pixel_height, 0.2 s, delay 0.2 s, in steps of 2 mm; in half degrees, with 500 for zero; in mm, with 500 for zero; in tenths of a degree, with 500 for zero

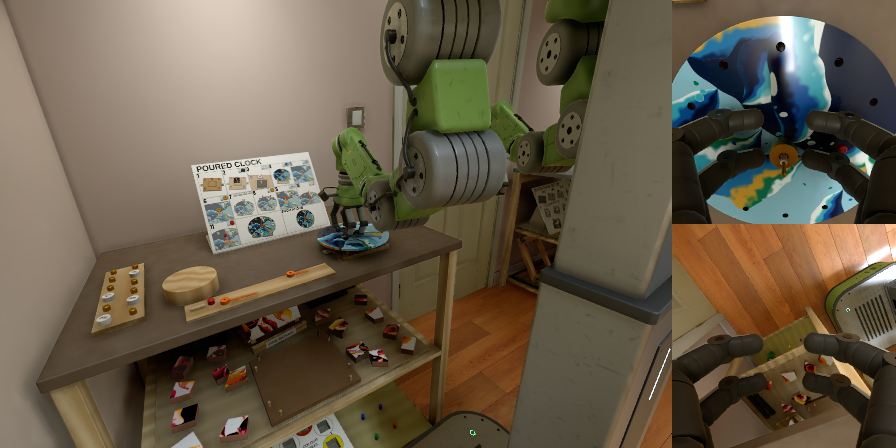R 508 286 1004, 0 100 0, 1 0 -100, 30, tips 18 -23 131, 18 23 131, -18 23 131, -18 -23 131. L 15 331 818, -7 100 -3, -44 0 90, 31, tips 18 24 131, 18 -23 130, -18 -23 130, -18 23 131. Base. Camera 1211, -2 34 94, 100 5 0

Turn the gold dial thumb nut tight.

R487194462500500500500t500500500i500500500m500500500r500500500 L351234440500398500499t500500499i500500500m500500500r500500500 B500500500
